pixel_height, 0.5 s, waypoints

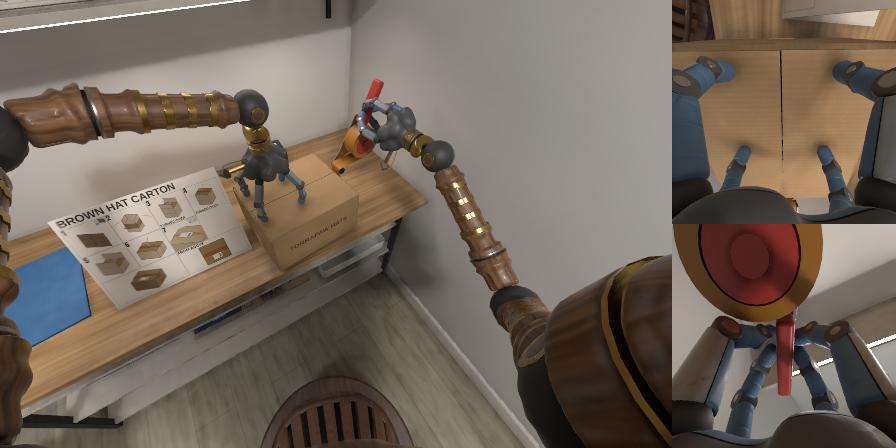R 103 426 791, -57 1 82, -30 -93 -20, 24, tips 0 -22 176, 21 5 176, 5 21 176, -18 -4 176. L -197 586 579, 0 100 0, -99 0 16, 156, tips 0 88 179, 88 0 179, 0 -88 179, -88 0 179. Base. Camera 778, 0 78 62, 100 0 0

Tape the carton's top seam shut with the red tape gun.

R344109389534499454485t504524484i474477482m477471480r526522482 L273196189500499500499t500500500i501500500m499500500r499500500 B500500500
